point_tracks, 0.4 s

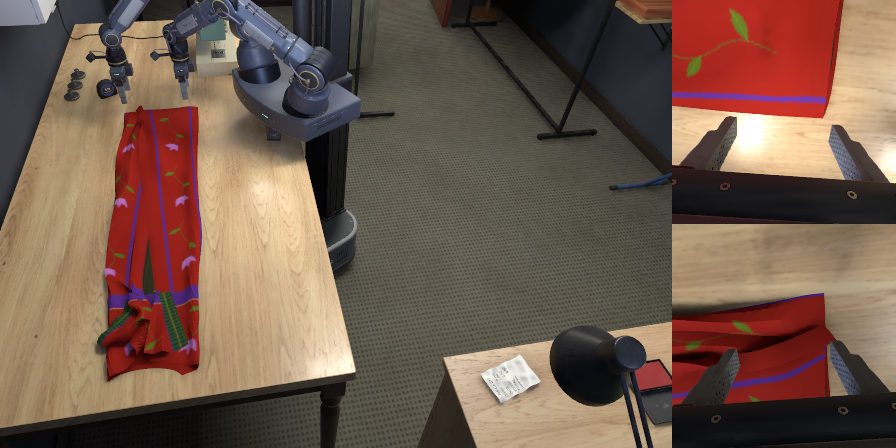R -786 -487 1931, -4 72 69, -18 -68 71, 87. L -572 -511 1967, -5 72 69, -18 -69 70, 88. Base. Camera 1980, 4 -70 -71
0: (116.7, 62.6, 1.848)
1: (123.0, 100.1, 1.893)
2: (126.1, 85.5, 1.969)
10: (179.4, 59.0, 1.884)
11: (184.9, 81.6, 2.005)
12: (184.2, 96.0, 1.929)
base: (0.000, 0.000, 0.000)

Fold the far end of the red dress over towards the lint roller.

0: (119.5, 76.2, 1.916)
1: (124.6, 112.3, 1.955)
2: (127.5, 98.8, 2.034)
10: (182.8, 71.7, 1.958)
11: (187.0, 93.6, 2.077)
12: (186.6, 107.1, 1.998)
